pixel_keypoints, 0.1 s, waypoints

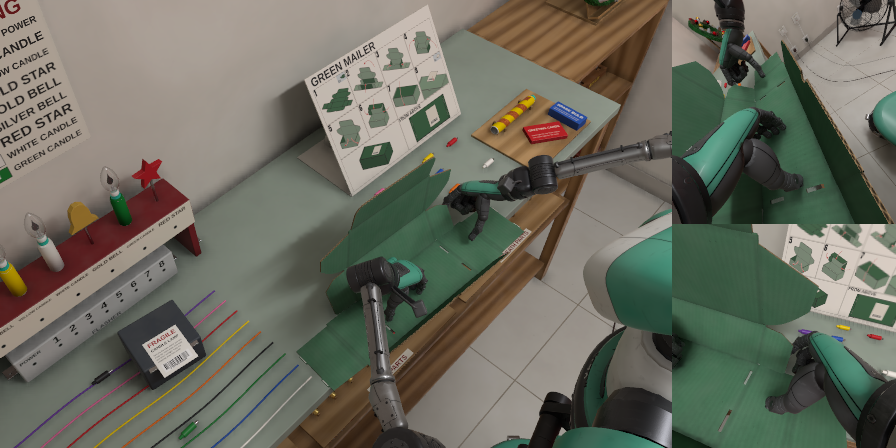R 272 -1 1449, -35 80 48, -66 -58 48, 49, tips 15 3 124, 15 91 125, 6 44 74, -10 40 66, -22 39 59. L 140 160 1336, 0 63 78, -67 57 -47, 77, tips 15 -1 124, 21 -92 125, 4 -92 125, -12 -93 122, -28 -94 108. Base. Camera 1142, 0 -64 -76

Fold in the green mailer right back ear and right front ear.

R649447485638529485612499487t500499500i500501500m500501501r500500501l500500500 L570569510554640510578603506t503492501i500499500m499494502r500500500l500500500 B500499500
